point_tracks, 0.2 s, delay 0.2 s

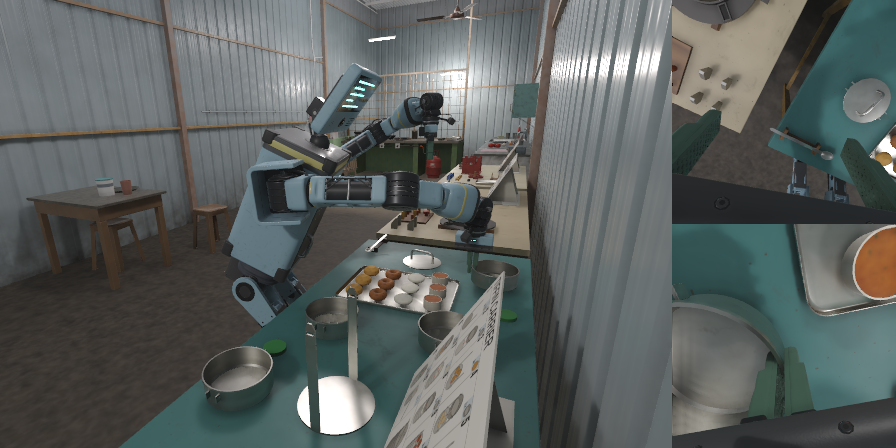R 441 147 1196, 3 96 28, -91 -9 41, 4. L 383 -282 1510, 3 96 28, -18 28 -94, 110. Base. Camera 534, -3 -96 -28
0: (473.8, 233.0, 1.162)
1: (474.8, 268.7, 1.191)
2: (467.1, 267.6, 1.201)
10: (429.6, 123.8, 1.476)
11: (429.3, 155.9, 1.448)
12: (427.6, 152.5, 1.571)
base: (0.000, 0.000, 0.000)

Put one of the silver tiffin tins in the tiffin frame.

0: (475.2, 212.0, 1.143)
1: (475.6, 248.7, 1.173)
2: (469.0, 248.0, 1.181)
10: (429.5, 123.7, 1.476)
11: (429.2, 155.8, 1.448)
12: (427.5, 152.4, 1.571)
